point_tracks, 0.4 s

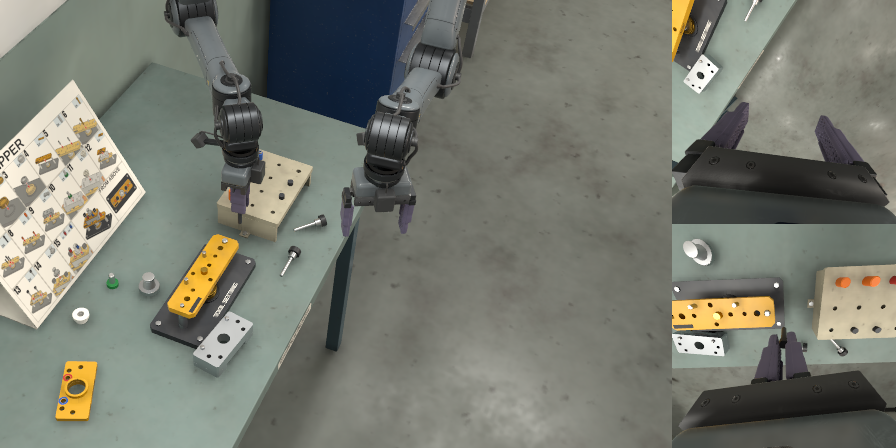R -191 -41 1829, -8 69 71, 22 -69 69, 11. L 69 2 1638, -8 69 72, 99 -5 16, 94. Base. Camera 1461, 8 -69 -72
0: (239.4, 157.8, 1.743)
1: (236.9, 208.0, 1.818)
2: (241.4, 197.4, 1.840)
10: (381.5, 175.0, 1.552)
11: (404.5, 222.7, 1.647)
12: (342.0, 225.7, 1.629)
base: (0.000, 0.000, 0.000)

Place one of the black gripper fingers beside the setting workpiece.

0: (202.8, 185.5, 1.683)
1: (203.2, 234.3, 1.762)
2: (205.1, 226.7, 1.776)
10: (381.5, 175.0, 1.552)
11: (404.5, 222.7, 1.647)
12: (341.9, 225.7, 1.629)
